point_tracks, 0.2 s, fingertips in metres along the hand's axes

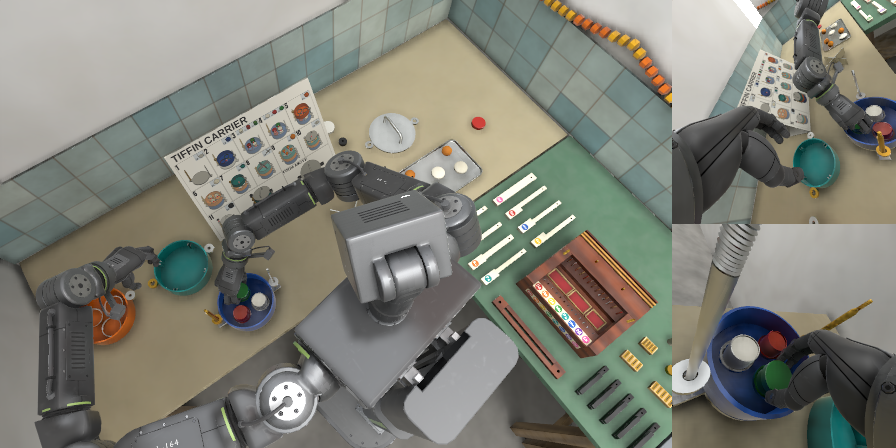R -255 176 1198, 0 38 93, -38 86 -35, 36, tips 12 14 105, 20 62 105, 5 62 105, -8 36 47, -18 35 43. L -410 106 972, 0 37 93, -43 84 -34, 43, tips 13 -12 104, 20 -67 105, 6 -67 105, -8 -34 55, -18 -33 50. Base. Camera 2026, 0 -37 -93
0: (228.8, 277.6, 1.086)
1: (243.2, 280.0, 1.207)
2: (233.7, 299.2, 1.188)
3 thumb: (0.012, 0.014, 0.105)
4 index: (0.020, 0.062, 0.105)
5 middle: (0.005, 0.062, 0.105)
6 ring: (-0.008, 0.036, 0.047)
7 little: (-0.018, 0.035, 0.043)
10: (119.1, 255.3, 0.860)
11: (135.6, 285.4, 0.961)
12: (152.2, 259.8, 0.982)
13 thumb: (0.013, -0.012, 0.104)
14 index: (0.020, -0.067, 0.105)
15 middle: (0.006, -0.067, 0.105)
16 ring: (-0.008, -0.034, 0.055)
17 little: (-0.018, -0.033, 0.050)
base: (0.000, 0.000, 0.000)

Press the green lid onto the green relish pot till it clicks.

0: (229.8, 278.5, 1.095)
1: (242.9, 283.3, 1.213)
2: (236.0, 297.3, 1.199)
3 thumb: (0.015, 0.045, 0.096)
4 index: (0.018, 0.046, 0.101)
5 middle: (0.005, 0.046, 0.100)
6 ring: (-0.008, 0.036, 0.046)
10: (118.9, 255.2, 0.861)
11: (135.5, 285.4, 0.961)
12: (152.1, 259.8, 0.983)
17 little: (-0.017, -0.033, 0.049)
